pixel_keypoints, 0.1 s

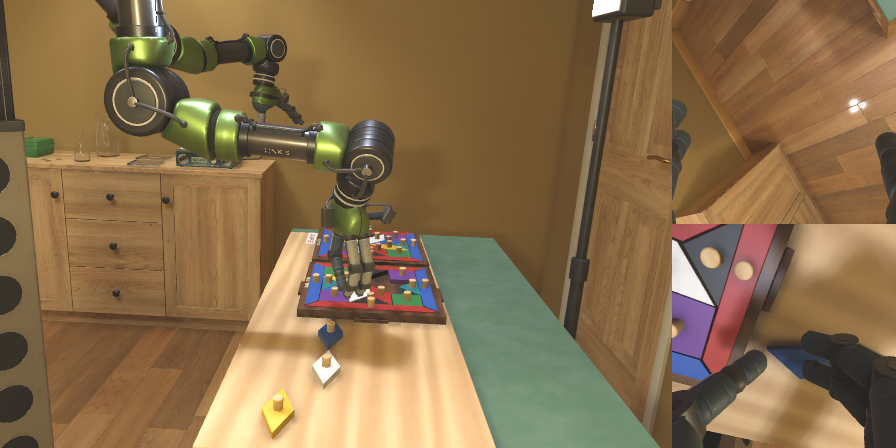R 20 102 959, 0 99 17, 44 15 -88, 24, tips 0 -21 145, 12 20 146, -12 20 147. L -159 -261 1645, 30 78 56, -63 60 -49, 126, tips 0 75 145, 12 -74 147, -12 -74 147. Base. Camera 427, 4 -97 -25

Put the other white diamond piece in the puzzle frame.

R506500427501606432510619420t500501500i500500500m500500500 L429307500427383500461344500 B500500500
